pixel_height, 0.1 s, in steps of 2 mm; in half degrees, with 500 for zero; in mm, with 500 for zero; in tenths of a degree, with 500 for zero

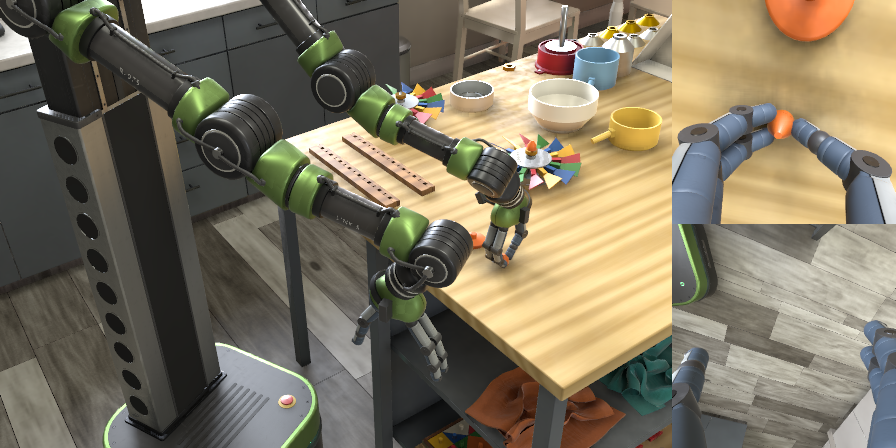R 49 880 912, 0 100 0, 85 0 -53, 126, tips 0 -75 146, 12 74 147, -12 74 147. L 297 993 1302, -5 100 -3, 78 6 62, 12, tips 0 14 144, 12 -15 146, -12 -15 146. Base. Camera 1810, -3 56 82, 100 6 0

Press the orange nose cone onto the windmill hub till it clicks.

R397352465 L504255409500500500488t500487494i500513495m500512495 B500500500
